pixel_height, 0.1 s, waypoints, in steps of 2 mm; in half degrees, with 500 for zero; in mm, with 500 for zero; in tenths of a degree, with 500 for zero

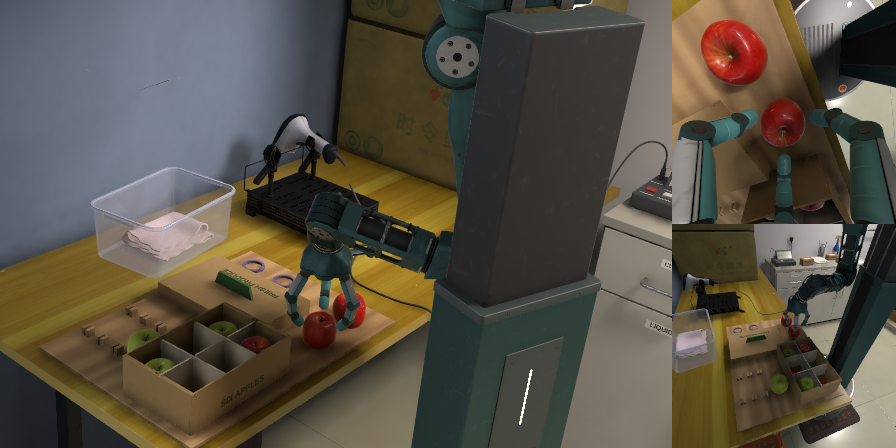R 51 902 1483, 0 100 0, -8 0 -100, 70, tips 0 -43 152, 37 21 152, -38 22 153. Base. Camera 1714, 4 44 90, 100 -9 0

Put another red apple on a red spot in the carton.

R320319400500500500501t500500500i500500500m500500500 B500500500
